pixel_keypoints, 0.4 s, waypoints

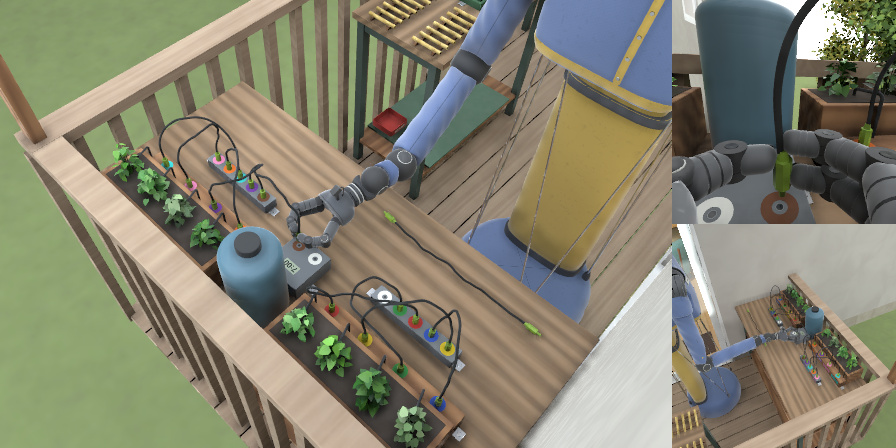R -106 30 1541, -80 55 -24, -59 -64 48, 6, tips 0 -17 158, 15 7 159, -15 15 159. Base. Camera 2195, 0 -58 -81

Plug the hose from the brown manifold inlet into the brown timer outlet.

R496480505461522506457515504t500522486i500481488m500483490 B500500500
